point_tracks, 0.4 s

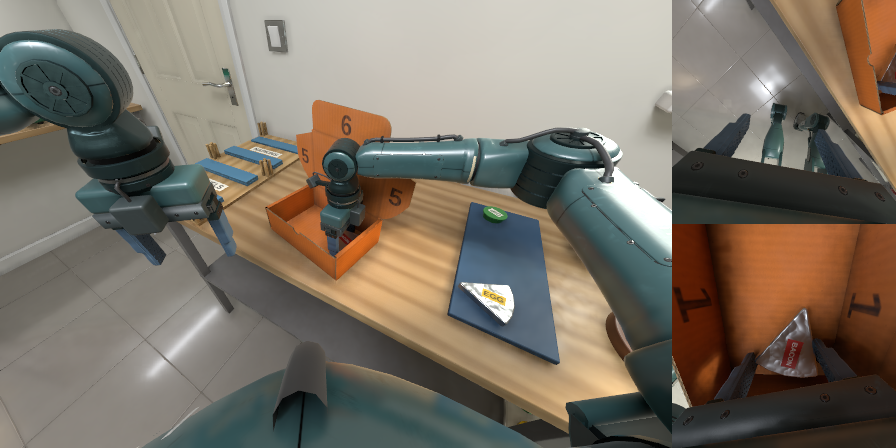R 16 40 538, 2 74 67, 47 -60 65, 77. L -204 38 321, 2 73 68, 99 -11 9, 90. Base. Camera 416, 0 -74 -67
0: (341.9, 199.4, 0.457)
1: (332.0, 253.8, 0.507)
2: (350.4, 227.4, 0.569)
10: (141.4, 176.3, 0.239)
11: (232.0, 244.8, 0.326)
12: (151.4, 254.4, 0.316)
base: (0.000, 0.000, 0.000)

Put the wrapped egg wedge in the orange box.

0: (342.0, 201.9, 0.462)
1: (331.0, 257.1, 0.508)
2: (351.1, 228.0, 0.577)
10: (141.2, 176.1, 0.239)
11: (231.9, 244.6, 0.326)
12: (151.3, 254.2, 0.316)
